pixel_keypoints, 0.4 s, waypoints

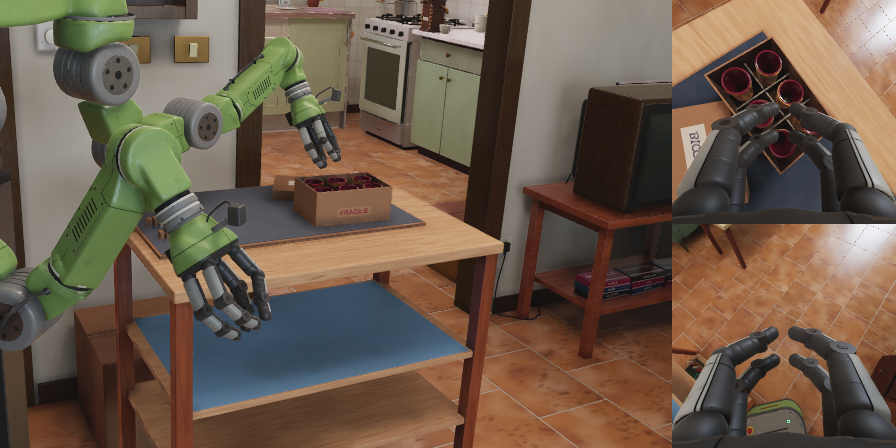R -114 125 1068, 53 85 3, -42 30 -86, 10, tips 18 -13 147, 18 13 146, -18 13 146, -18 -13 146. L -18 -149 1880, 41 91 4, -22 15 -96, 10, tips 18 13 147, 18 -13 147, -18 -14 147, -18 13 146. Base. Camera 618, 6 -94 -33

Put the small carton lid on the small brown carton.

R362525501418633502405649499t500500499i500500500m500500501r500500501 L467316548476390562477385564t500500500i500501500m500500500r500500500 B500500500
